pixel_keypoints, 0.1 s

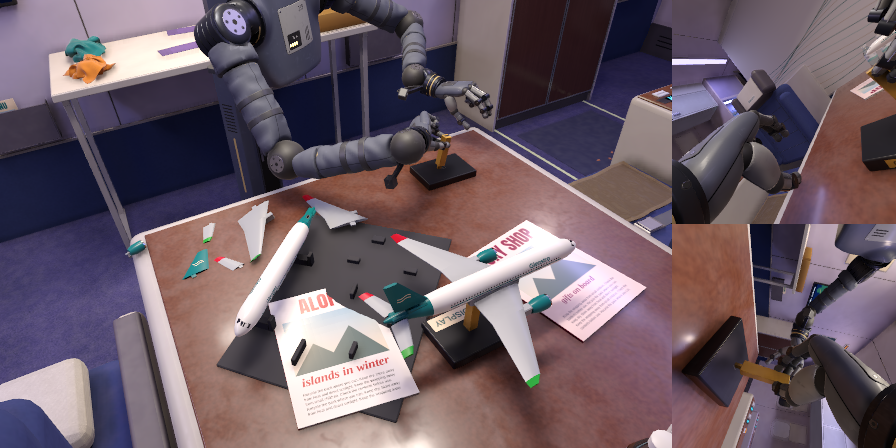R 260 -204 1214, 82 6 57, -41 -64 65, 12, tips 16 32 125, 24 58 126, 6 61 125, -10 43 56, -22 42 51. L 377 -283 1332, 57 82 5, -48 28 83, 58, tips 15 -10 124, 24 -83 126, 6 -83 125, -10 -40 66, -21 -39 59. Base. Camera 1444, -7 -78 -62

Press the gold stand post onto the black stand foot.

R568363500607379503601372497t502517495i498489496m500495498r500500500l501499500 L613287500627353502649331497t500500500i500500500m500499500r500500500l500500500 B500500500
